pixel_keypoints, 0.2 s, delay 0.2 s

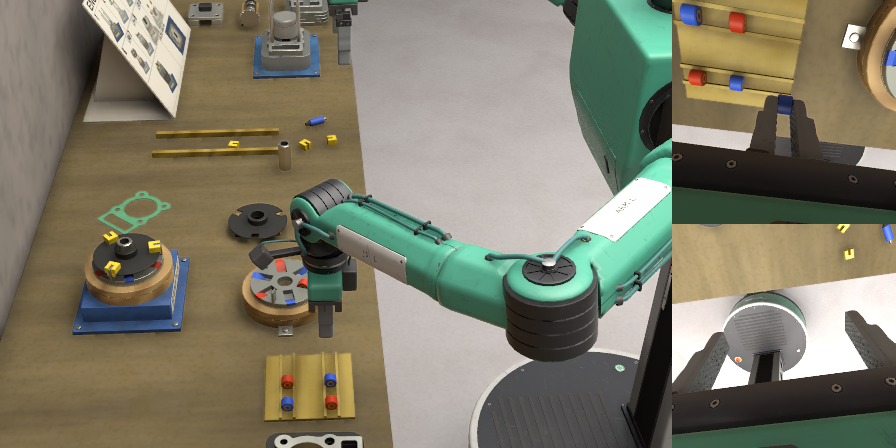R 9 -314 1725, 1 80 60, -8 -60 80, 110. L -15 148 1481, 1 80 60, -1 -60 80, 13. Camera 1082, -1 -80 -60

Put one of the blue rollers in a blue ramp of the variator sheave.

R503136501 L450475537455561533451578537
